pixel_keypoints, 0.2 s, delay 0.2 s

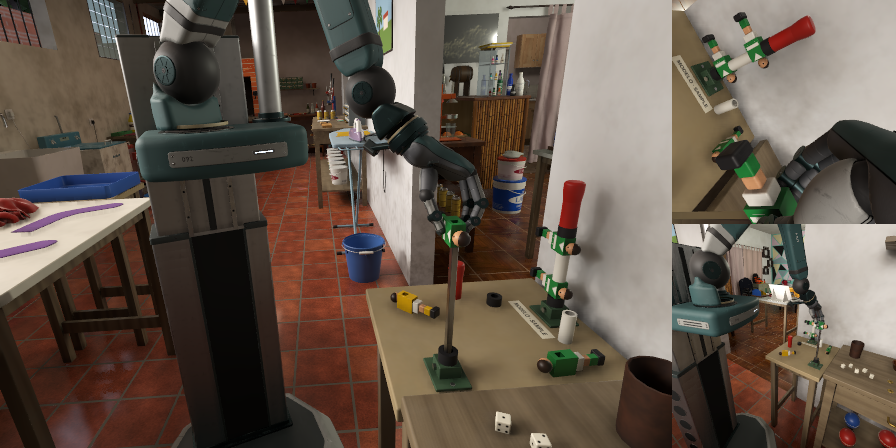R 177 2 579, 6 100 -7, 100 -6 4, 17, tips 15 31 124, 21 62 125, 4 63 125. Base. Camera 467, -4 -94 -33

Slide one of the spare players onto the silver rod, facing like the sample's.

R607412515606526516620525515t501516495i500489496m500495498 B500500500
